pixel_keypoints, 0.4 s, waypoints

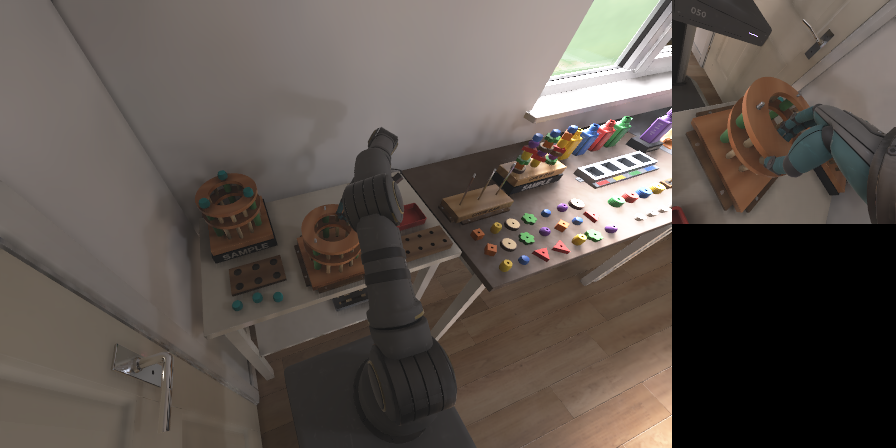R 44 -28 797, -2 66 75, -77 47 -44, 30, tips 13 18 104, 20 60 105, 6 61 105. Base. Camera 744, 0 -64 -76

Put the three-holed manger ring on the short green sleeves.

R517436500521477503507491498t500496500i500505500m500505500 B500500500
